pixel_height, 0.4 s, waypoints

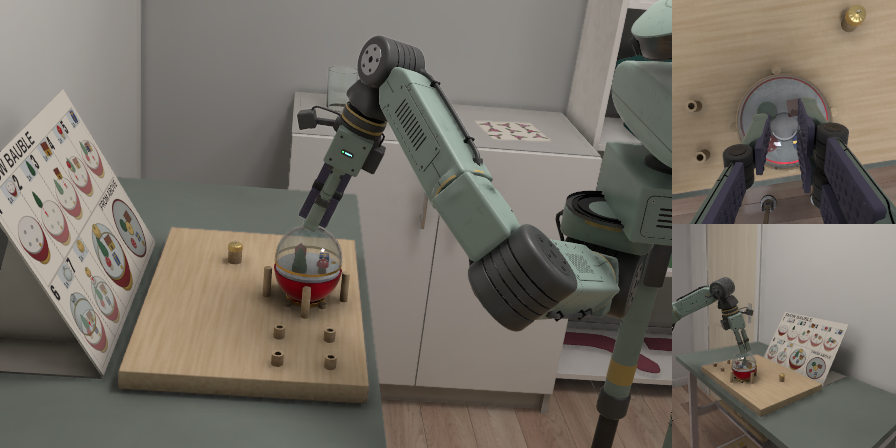R 14 503 1215, -34 94 5, 14 0 99, 20. Camera 671, 3 39 92, 100 -9 0

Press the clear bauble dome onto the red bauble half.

R315220158500500500492
